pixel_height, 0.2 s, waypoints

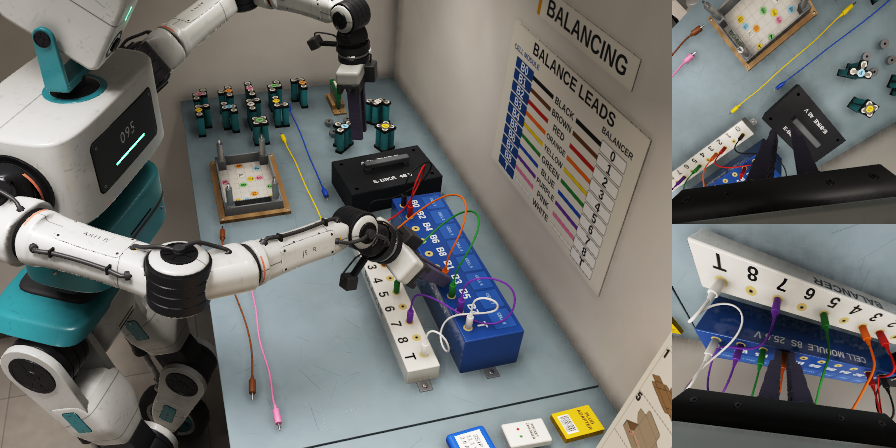R 193 880 937, 63 71 32, -43 -2 90, 10. L 52 791 1306, 8 100 -2, 24 0 97, 24. Base. Camera 982, 0 63 78, 100 0 0

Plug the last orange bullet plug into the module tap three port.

R438274106500500500514 L358129192
